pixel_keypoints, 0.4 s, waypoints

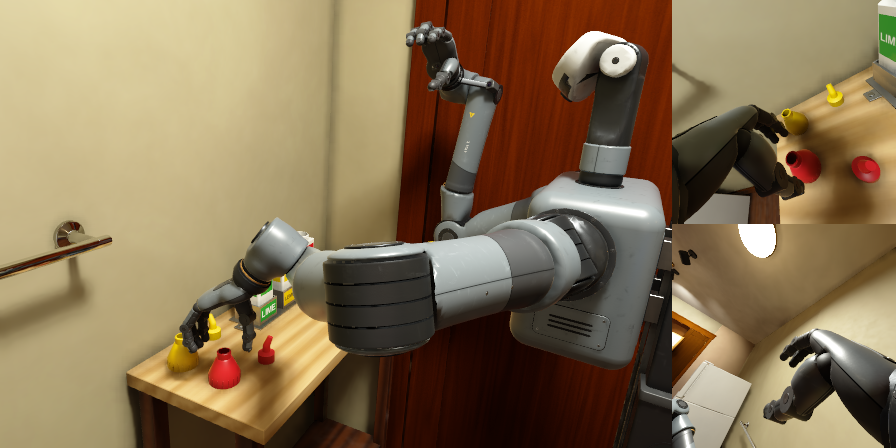R 178 -304 877, -49 52 -70, -23 -85 -47, 68, tips 17 4 124, 27 89 125, 6 89 125, -16 89 121. L -199 206 826, -3 96 28, 98 9 -18, 68, tips 17 -4 124, 27 -88 125, 6 -89 125, -16 -89 121. Base. Camera 521, 4 -96 -28

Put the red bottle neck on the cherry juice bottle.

R612235500596295501589220498t500500500i500499500m500500500r500500500 L388628522413723521366712522t500501500i501500500m500499500r500500500 B500500500
